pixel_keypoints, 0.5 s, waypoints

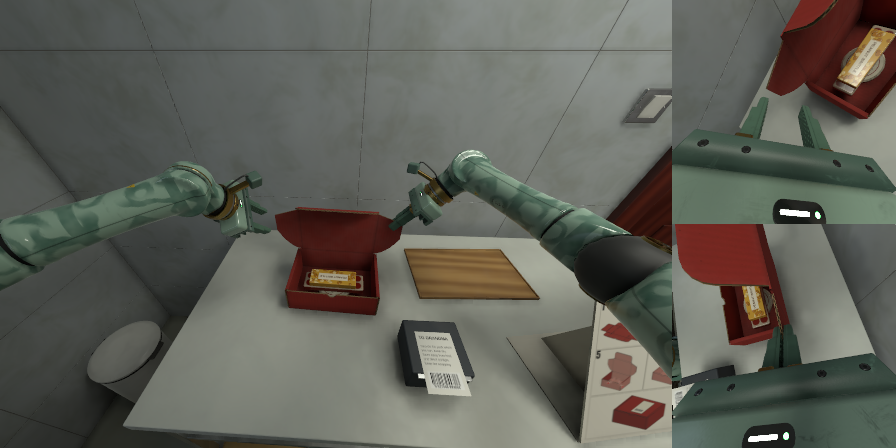R 156 1 610, -64 56 53, 15 -58 80, 2. L -184 -9 571, 33 24 92, 26 91 -33, 44. Base. Head 1 38. Camera 1366, 0 -79 -61

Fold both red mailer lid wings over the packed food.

R595459504557503508556498497 L386440626428494514429474560 B500500500
